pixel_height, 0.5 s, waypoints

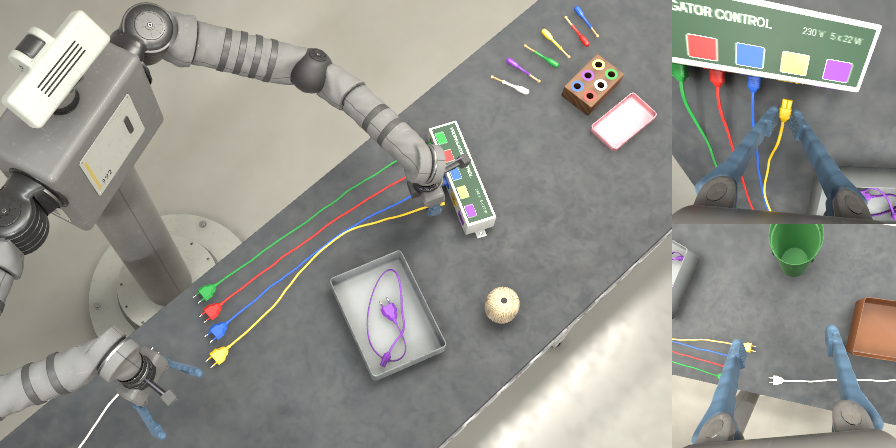R -376 1901 385, 30 94 -16, -47 0 -88, 124. L 164 2104 892, 13 99 4, 30 0 -96, 16. Camera 2145, -3 93 37, 100 3 0

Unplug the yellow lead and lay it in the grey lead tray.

R175401244 L386199193503542475492
